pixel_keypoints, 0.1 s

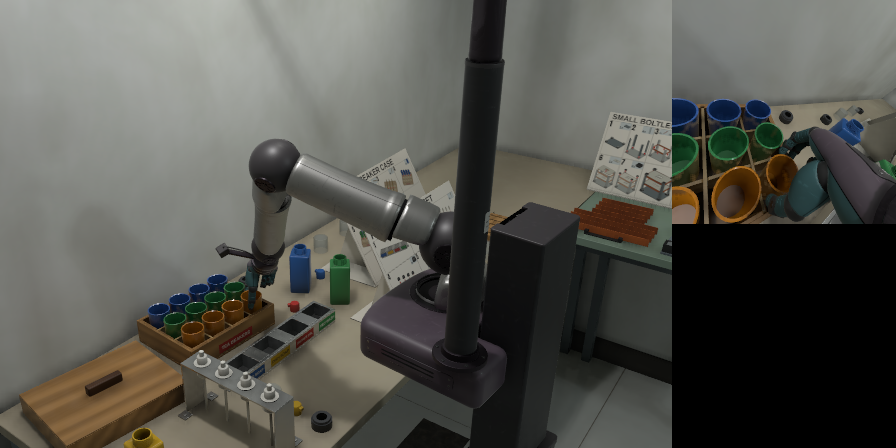R -215 185 1798, -17 89 41, -9 -43 90, 56, tips 15 11 124, 24 83 126, 6 82 125, -10 41 62, -22 40 56. Base. Camera 1026, 0 -90 -43

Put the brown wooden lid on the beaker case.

R421538497415611499415590495t500501500i500500500m500500500r500500504l500500502 B500500500
